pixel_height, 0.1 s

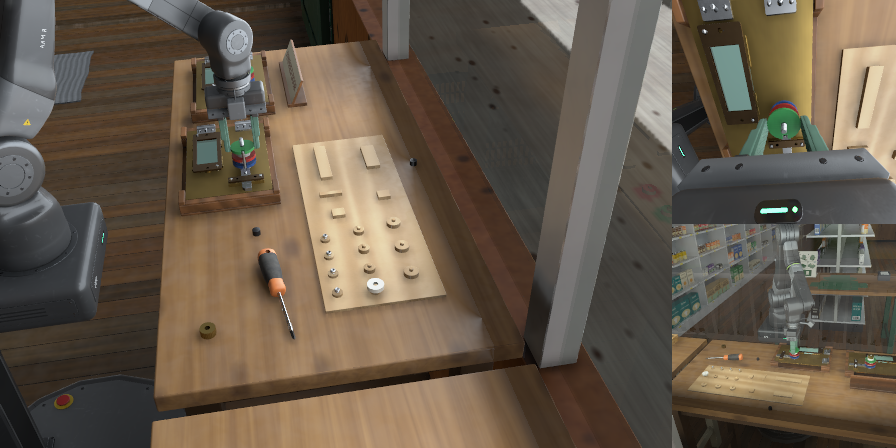R -221 739 1231, 0 100 0, 99 0 16, 46. Base. Camera 815, -3 61 79, 100 4 0

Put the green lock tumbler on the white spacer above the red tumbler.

R241144072500500500495
